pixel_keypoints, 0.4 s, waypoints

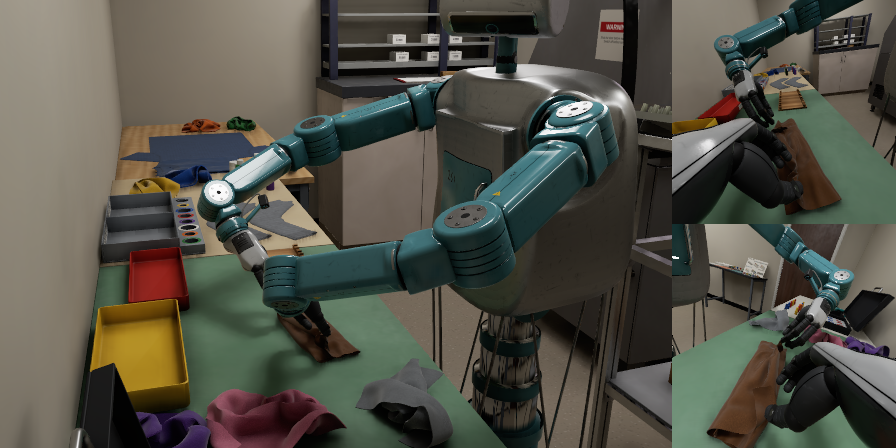R -117 135 1301, 43 83 36, 27 26 -93, 30, tips 15 24 124, 21 70 125, 4 69 125. L -32 177 1165, 46 68 58, 56 29 -78, 30, tips 15 -24 124, 21 -69 125, 4 -69 125. Base. Camera 589, 0 -95 -31

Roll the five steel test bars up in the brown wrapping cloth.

R425495524431573519436588516t500498500i500500500m500502500 L472551501487653480470635483t500501500i500498500m500499500 B500500500
